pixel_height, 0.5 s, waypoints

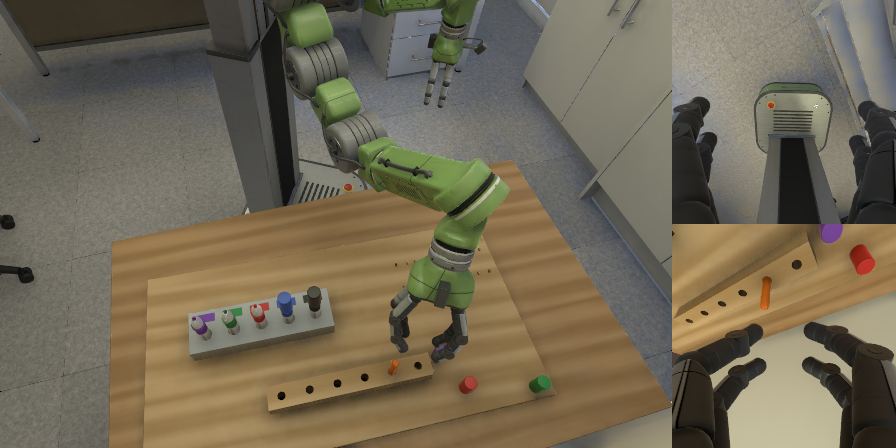R 146 655 210, -15 85 -51, 96 1 -28, 35, tips 18 -26 147, 18 26 147, -18 25 146, -18 -26 146. L 290 752 950, 0 100 0, -26 0 -96, 126, tips 18 74 147, 18 -74 147, -18 -74 147, -18 74 147. Base. Camera 831, 2 84 55, 100 -2 0

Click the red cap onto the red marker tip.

R475377088497453499500t500500500i500500500m500501500r500500500 L437083079500500500500 B500500500
